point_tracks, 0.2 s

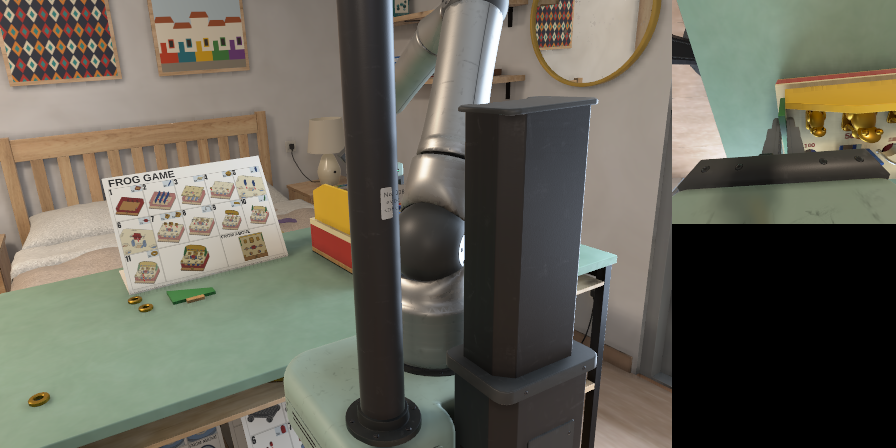R 107 -25 1192, 6 95 29, -49 -23 84, 7. Base. Camera 502, -7 -95 -29
0: (379.4, 160.4, 1.157)
1: (384.8, 213.3, 1.181)
2: (378.1, 210.8, 1.203)
base: (0.000, 0.000, 0.000)

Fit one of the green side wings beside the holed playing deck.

0: (379.5, 163.1, 1.159)
1: (384.0, 215.5, 1.185)
2: (379.0, 213.6, 1.202)
